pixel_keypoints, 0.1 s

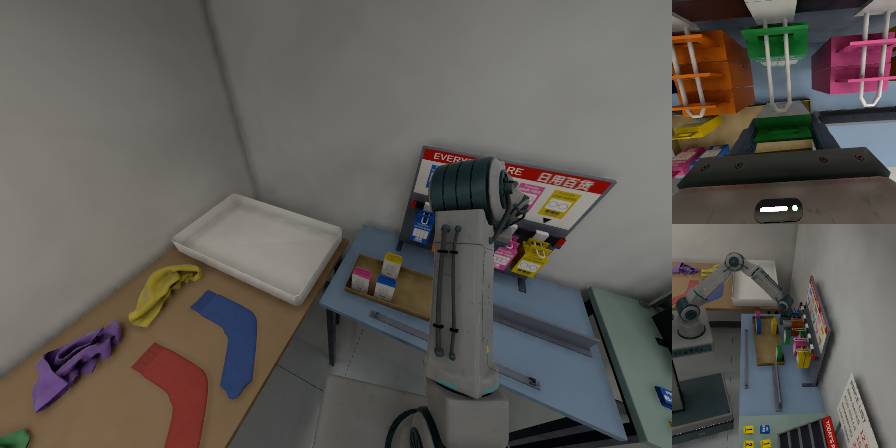R 466 88 789, 6 65 76, 91 28 -31, 65. Base. Camera 817, 0 -74 -68

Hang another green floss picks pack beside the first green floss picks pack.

R653500508626530505649541508
